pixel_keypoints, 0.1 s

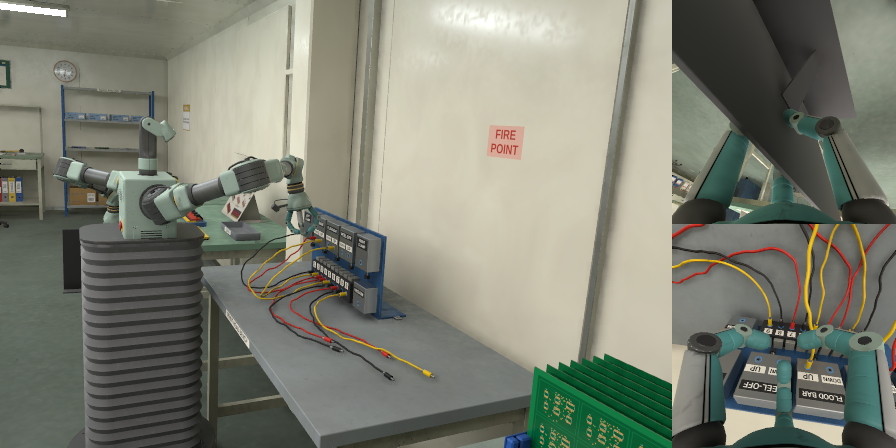R -110 35 1956, 18 97 18, 0 -18 98, 34, tips 0 -25 132, 22 12 132, -22 13 133. L -1047 74 2620, -17 90 39, 41 43 -80, 0, tips 0 7 147, 5 -6 146, -4 -6 145. Base. Camera 650, 6 -98 -18

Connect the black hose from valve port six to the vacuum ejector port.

R467468468471521467474517467t500500500i500500500m500500500 L279487499279526491277516508t500462468i460526451m538526454 B500500500
